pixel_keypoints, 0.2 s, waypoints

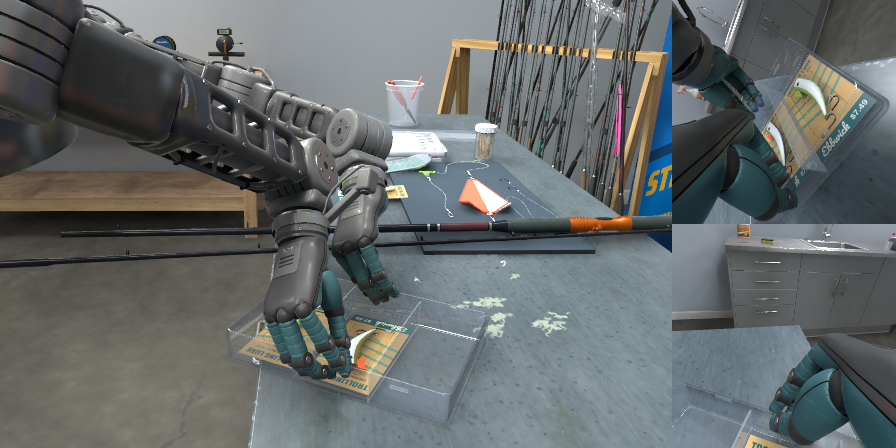R 3 147 618, 41 90 15, -43 33 -84, 0, tips 15 38 124, 21 51 125, 4 52 124, -12 51 122. L 54 93 780, 40 91 15, 43 -32 84, 0, tips 14 -38 124, 17 -50 125, 4 -51 124, -13 -50 122. Base. Camera 410, 1 -93 -37

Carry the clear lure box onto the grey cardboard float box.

R454549497507691500497710494t502521491i499488495m500497498r500496498 L504476498542592498536602498t504478491i502513495m500503499r501504499
